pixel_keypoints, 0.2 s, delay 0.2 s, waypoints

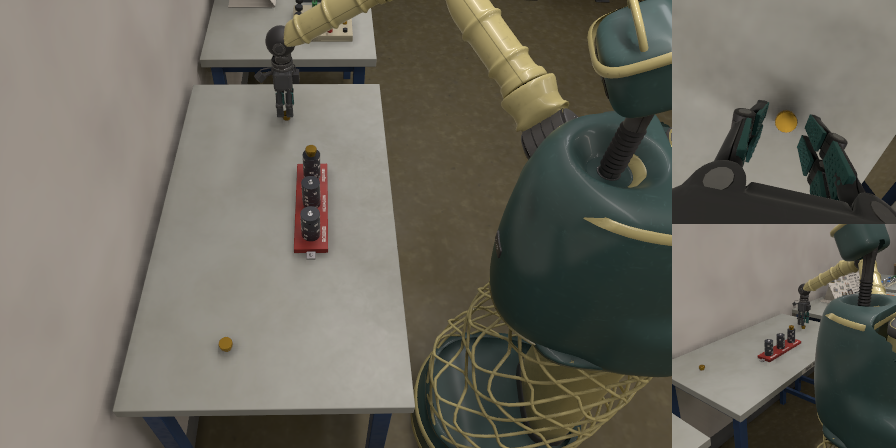R -161 -376 1736, -1 64 77, -1 -77 64, 50. Base. Camera 1153, 1 -64 -77

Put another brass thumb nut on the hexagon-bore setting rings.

R447289516 B500500500
